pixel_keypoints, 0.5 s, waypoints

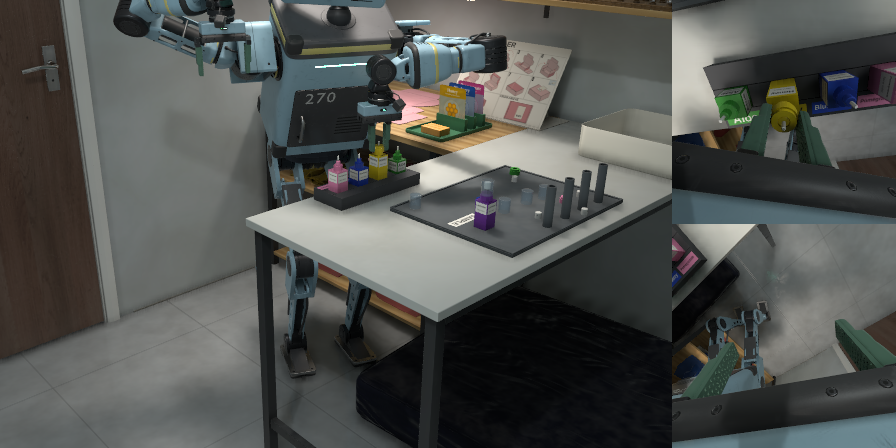R -288 -399 1931, 0 92 39, -95 13 -29, 110. L 117 -212 2038, 0 92 40, -94 13 -31, 29. Base. Camera 736, 0 -92 -40

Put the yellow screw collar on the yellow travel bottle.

R386198500 L543319500536381511547385490 B500500500
